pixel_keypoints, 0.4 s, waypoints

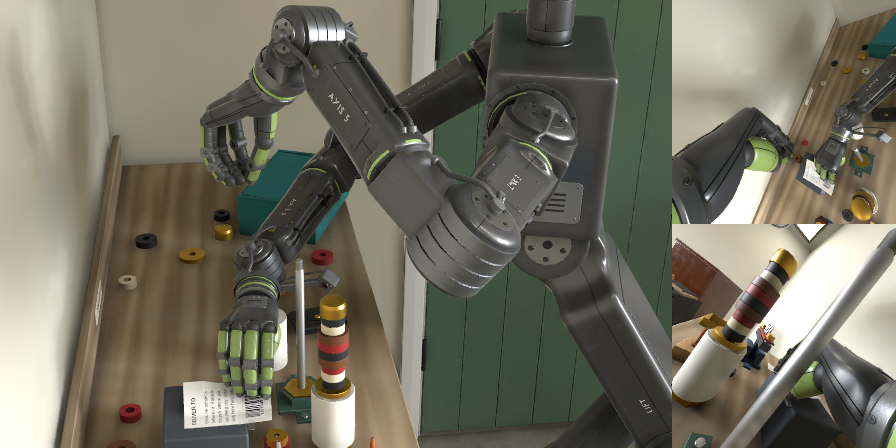R -99 219 1429, -1 96 -28, -2 -28 -96, 0, tips 16 39 124, 22 51 125, 4 51 124, -13 49 121, -27 49 109. L -110 -63 1326, 0 89 45, 83 25 -50, 0, tips 15 -41 124, 21 -51 126, 4 -50 125, -13 -51 121, -27 -53 109. Base. Camera 933, 0 -89 -45

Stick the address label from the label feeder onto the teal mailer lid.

R425601493425735493424732493t501515494i498490495m500497499r501496498l500500500 L407284500t501496498i499503499m500500500r500500500l500500500 B500500500
